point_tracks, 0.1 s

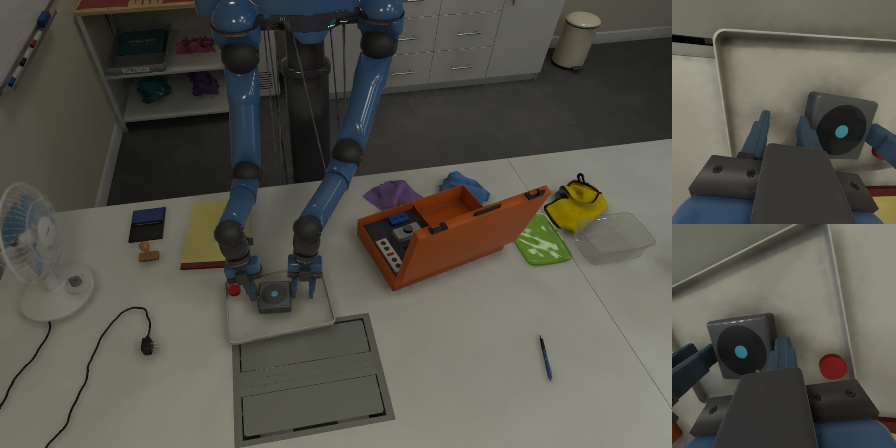R -241 208 1364, 20 82 54, -98 20 5, 0. L -98 202 1372, -10 84 53, -99 -4 -11, 40. Base. Camera 1182, 0 -67 -74
0: (239.9, 262.3, 1.300)
1: (255.9, 293.5, 1.363)
2: (249.2, 294.8, 1.364)
10: (304.1, 258.8, 1.309)
11: (291.3, 291.3, 1.369)
12: (311.7, 291.8, 1.376)
base: (0.000, 0.000, 0.000)

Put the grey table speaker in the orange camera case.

0: (241.0, 262.0, 1.300)
1: (257.1, 293.1, 1.364)
2: (250.1, 294.5, 1.365)
10: (303.0, 258.8, 1.308)
11: (290.3, 291.2, 1.368)
12: (310.7, 291.8, 1.375)
